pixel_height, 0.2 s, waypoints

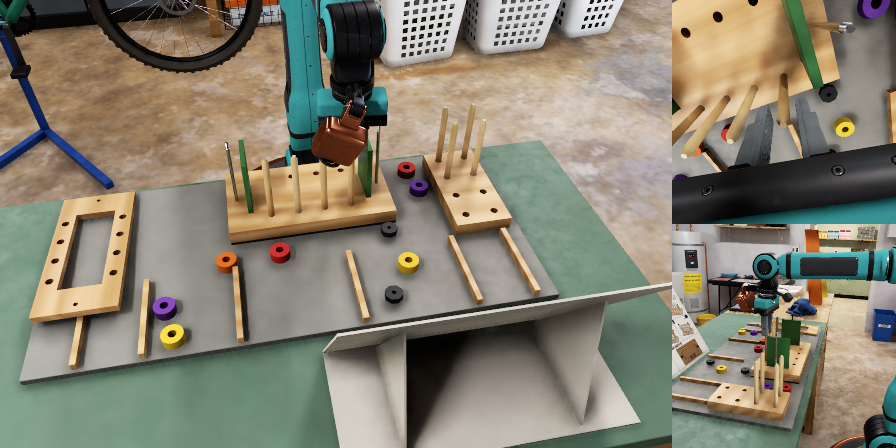R 19 590 778, 0 100 0, 100 0 4, 24. Camera 749, -1 70 72, 100 1 0

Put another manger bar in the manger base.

R352124221500500500500
